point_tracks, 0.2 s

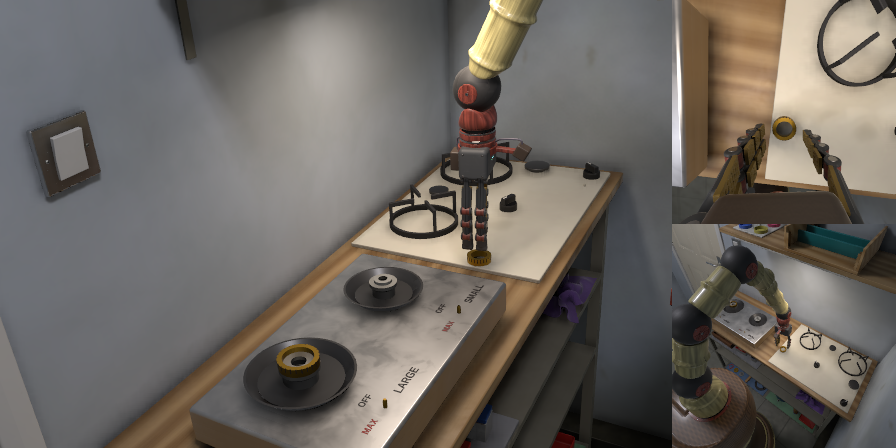R 270 13 1356, 10 90 43, 36 -44 82, 60. Base. Camera 699, -10 -90 -43
0: (477.2, 171.2, 1.305)
1: (473.5, 239.7, 1.323)
2: (482.0, 220.9, 1.389)
base: (0.000, 0.000, 0.000)

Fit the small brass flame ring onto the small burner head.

0: (477.3, 179.0, 1.311)
1: (473.6, 247.1, 1.330)
2: (482.1, 228.0, 1.396)
